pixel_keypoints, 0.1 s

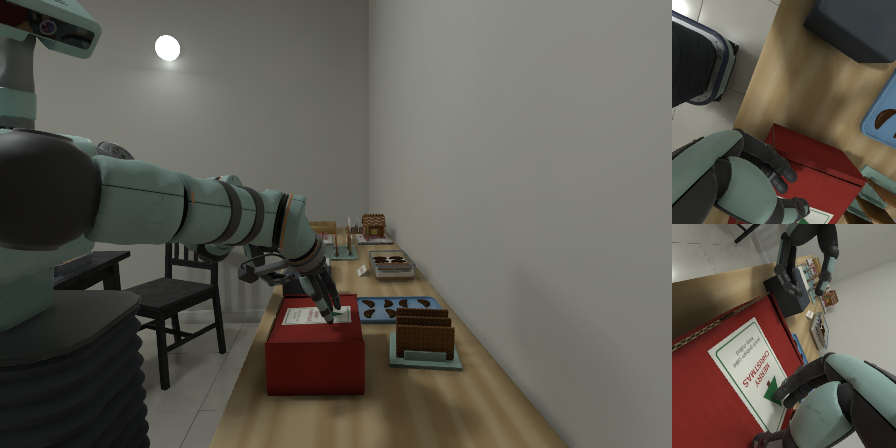R -10 143 679, 39 91 13, 8 -18 98, 36, tips 13 15 105, 18 63 105, 4 64 105. L -89 87 805, 91 30 -28, 28 -95 -13, 16, tips 13 -25 105, 18 -54 105, 3 -54 105. Base. Camera 347, -1 -99 -15

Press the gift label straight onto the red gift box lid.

R452536503478643507483625499t500500500i500500500m500500500 L409529531460546533457567532t501500500i500500501m501500500 B500500500
